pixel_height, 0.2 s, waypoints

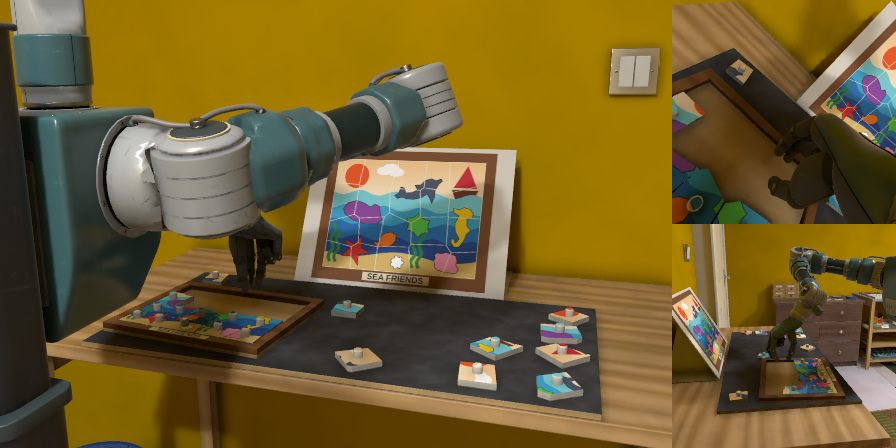R -156 362 1131, 0 100 0, 24 0 97, 24, tips 15 27 124, 24 67 125, 7 66 125, -10 41 64, -22 39 59. Base. Camera 432, 0 23 97, 100 2 0

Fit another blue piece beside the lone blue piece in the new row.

R285282069499497499499t500500500i500500500m500500500r500500501l501500501 B500500500
